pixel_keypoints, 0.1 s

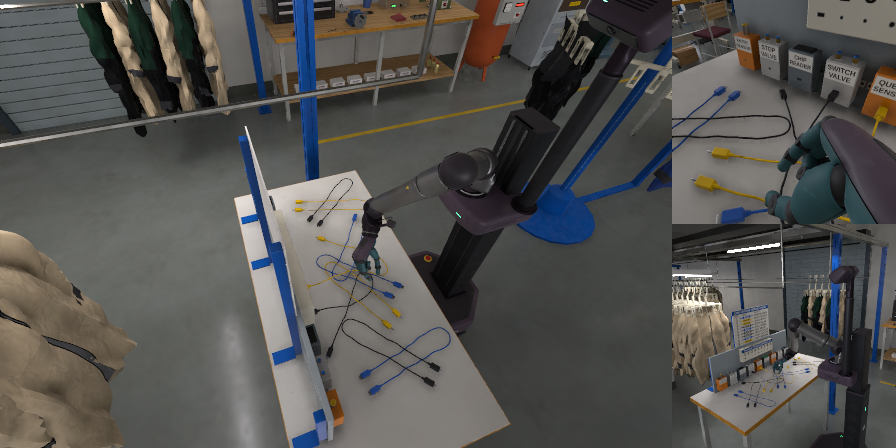R 133 181 1146, 37 87 31, -77 48 -43, 12, tips 15 28 124, 15 66 126, 6 43 74, -10 40 66, -21 39 60. Base. Camera 1087, 1 -65 -76

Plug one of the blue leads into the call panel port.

R532531525548563532546570534t500500500i500500500m500500499r500500499l500500500 B500500500
